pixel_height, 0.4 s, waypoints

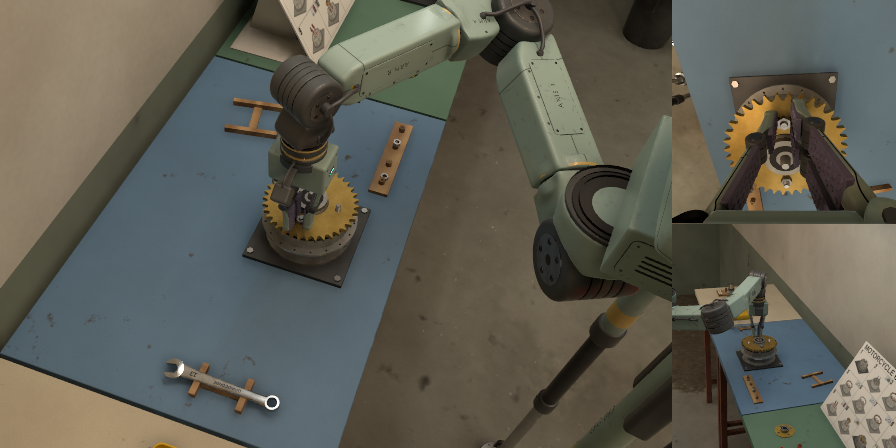R 10 795 632, 1 100 0, -93 1 36, 14. Base. Camera 903, 6 79 61, 100 -8 0

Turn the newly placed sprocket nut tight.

R301215107500441501514 B500500500
